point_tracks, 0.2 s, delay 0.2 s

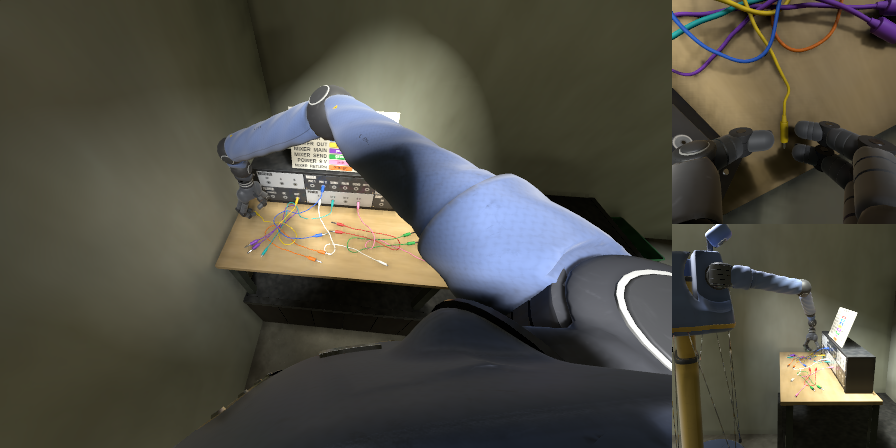R -383 -64 1076, -7 58 81, -68 57 -46, 22, tips 0 -23 158, 15 22 160, -15 21 160. Head -19 53. Camera 858, 1 -60 -80
0: (249.1, 192.5, 0.979)
1: (258.8, 207.4, 1.086)
2: (251.5, 212.1, 1.066)
3: (0.000, -0.023, 0.158)
4: (0.015, 0.022, 0.160)
5: (-0.015, 0.021, 0.160)
head: (-0.330, 0.925)

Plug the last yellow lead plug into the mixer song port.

0: (251.4, 197.9, 1.002)
1: (260.3, 211.9, 1.110)
2: (253.4, 216.8, 1.089)
4: (0.015, 0.021, 0.160)
head: (-0.328, 0.923)
